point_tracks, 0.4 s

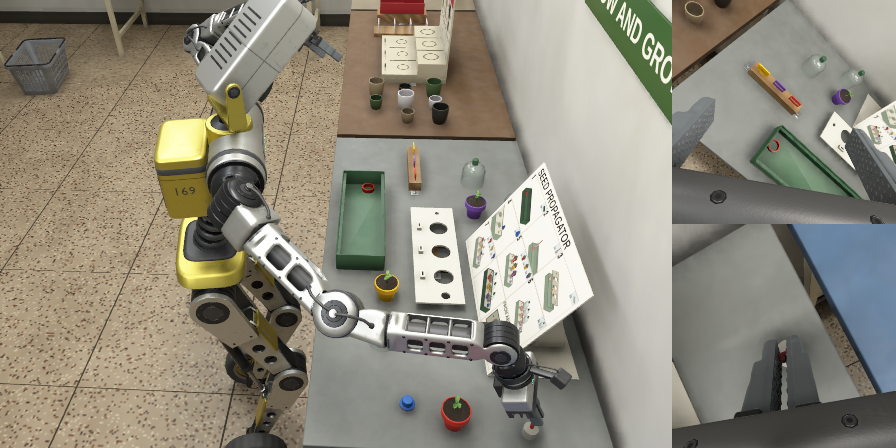R 378 362 1094, 46 76 47, -32 63 -71, 7. L -19 -459 1570, 75 45 48, 36 34 -87, 110. Base. Camera 1065, -2 -75 -66
0: (515.7, 374.7, 1.038)
1: (536.1, 409.1, 1.103)
2: (535.1, 421.3, 1.084)
10: (293.3, 26.3, 1.512)
11: (336.8, 55.5, 1.513)
12: (320.0, 51.6, 1.627)
base: (0.000, 0.000, 0.000)

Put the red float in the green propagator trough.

0: (514.1, 363.7, 1.030)
1: (534.6, 400.5, 1.093)
2: (533.7, 409.6, 1.079)
10: (293.4, 26.3, 1.512)
11: (336.9, 55.5, 1.513)
12: (320.1, 51.6, 1.627)
